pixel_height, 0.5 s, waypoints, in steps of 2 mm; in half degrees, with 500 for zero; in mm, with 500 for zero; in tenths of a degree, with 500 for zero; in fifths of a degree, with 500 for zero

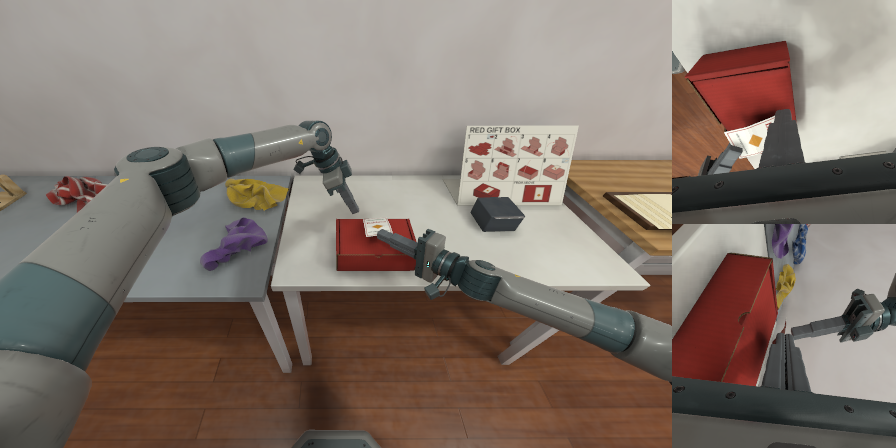R 133 506 486, -70 18 69, -13 -98 12, 0. L 57 496 590, 43 90 0, 0 0 100, 0. Base. Head 0 43. Camera 1436, 0 69 72, 100 0 0

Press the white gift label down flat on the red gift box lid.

R381245449500499500499 L372221449500499500500 B500500500
